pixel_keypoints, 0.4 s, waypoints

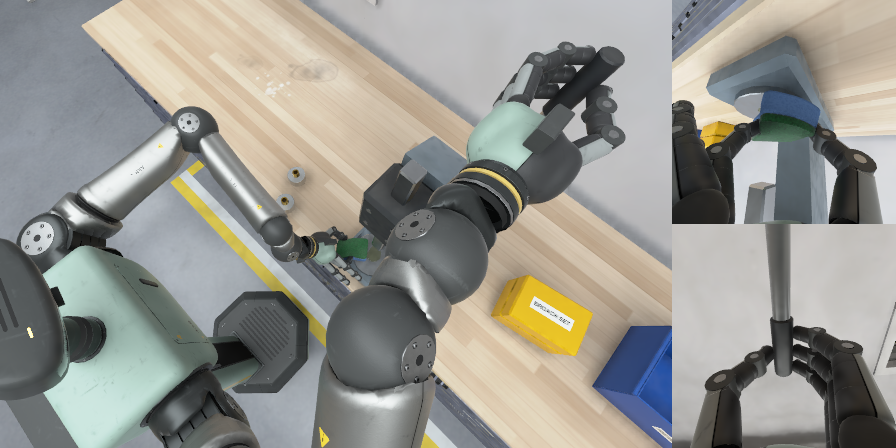R 237 -133 309, 68 -68 26, -73 -64 23, 18, tips 0 -20 145, 23 17 147, 0 16 146, -23 15 147. L 31 75 952, 66 8 75, -24 -92 31, 46, tips 0 35 145, 23 -98 133, 0 -28 148, -23 -98 133. Camera 1049, -1 -32 -95

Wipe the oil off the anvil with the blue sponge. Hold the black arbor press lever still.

R674414500750308505729289494t500509497i500495498m500494498r500494498 L489560488512544488518568493t500494499i500504503m500512497r500504503
